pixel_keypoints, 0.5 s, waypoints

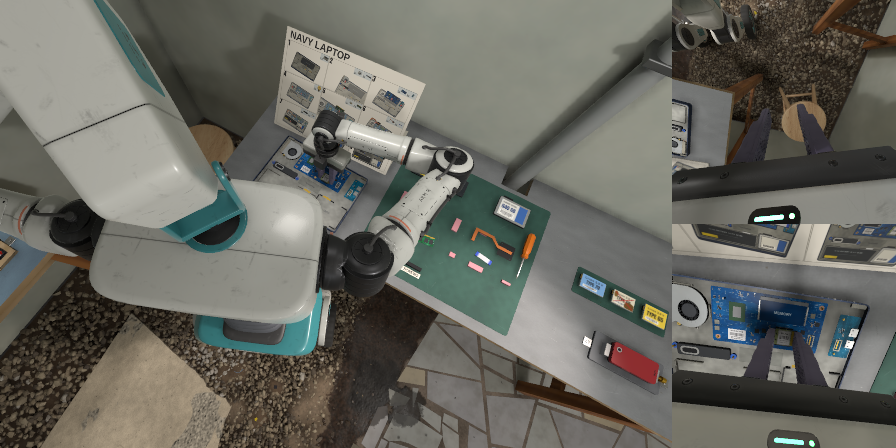R -30 -150 1018, -3 32 95, 85 50 -14, 29. L -559 -224 827, -2 32 95, -99 -12 2, 42. Base. Camera 940, 3 -32 -95

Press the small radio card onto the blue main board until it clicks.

R490398501481421502498436500 B500500500
